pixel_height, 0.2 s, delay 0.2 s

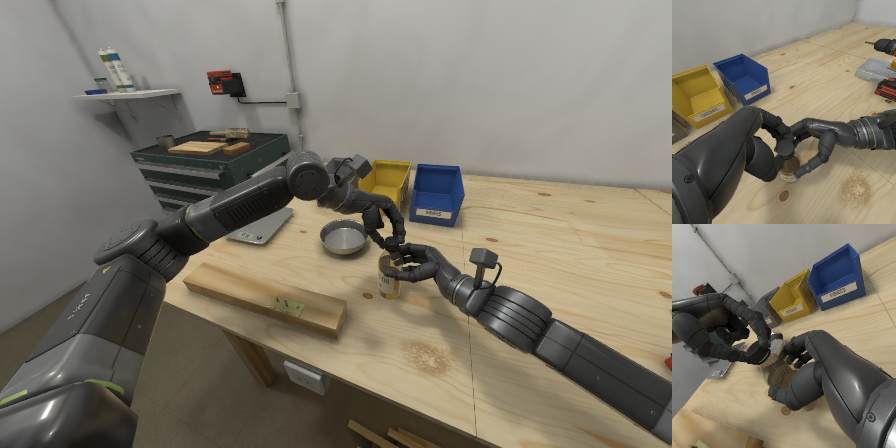R 104 370 355, -87 34 36, 38 0 93, 45, tips 16 16 124, 23 76 126, 5 77 126, -12 75 122, -28 71 109. L 97 308 357, 39 85 -36, -68 0 -73, 13, tips -1 -36 119, 27 -61 125, 8 -67 126, -10 -43 56, -22 -42 51. Camera 467, -4 58 81, 100 6 0

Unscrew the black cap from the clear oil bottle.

R392264092499501500485t501551477i497469490m499482494r499492498l500500500 L391242156504469507487t529460477i492529484m497530482r500500500l500500500
